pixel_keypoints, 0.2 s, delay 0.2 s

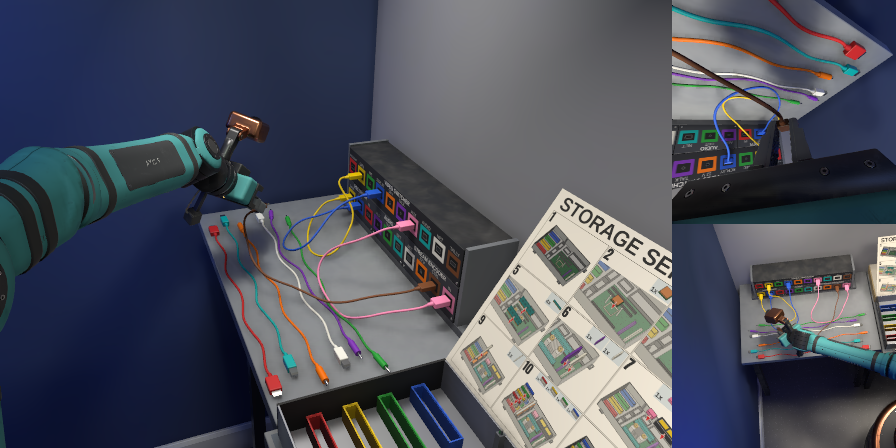R -163 -38 1153, 37 33 87, -84 -28 46, 16. Camera 641, 2 -88 -48

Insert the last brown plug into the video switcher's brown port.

R407453424450497423442491420
